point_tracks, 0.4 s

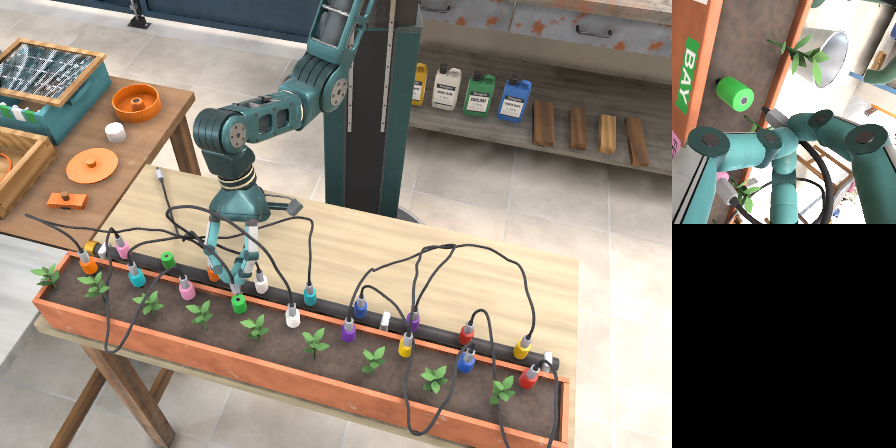R -167 85 947, -8 99 9, -36 6 -93, 0, tips 0 2 144, 10 6 151, -10 6 151. Base. Camera 982, 0 -63 -78
0: (239.3, 202.6, 0.937)
1: (238.0, 273.4, 0.957)
2: (231.7, 275.0, 0.938)
3: (0.000, 0.002, 0.144)
4: (0.010, 0.006, 0.151)
5: (-0.010, 0.006, 0.151)
base: (0.000, 0.000, 0.000)

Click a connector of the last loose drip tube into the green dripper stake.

0: (239.8, 205.9, 0.943)
1: (245.9, 273.6, 0.988)
2: (224.0, 280.3, 0.921)
3: (0.000, 0.025, 0.123)
4: (-0.034, -0.019, 0.097)
5: (0.033, -0.019, 0.098)
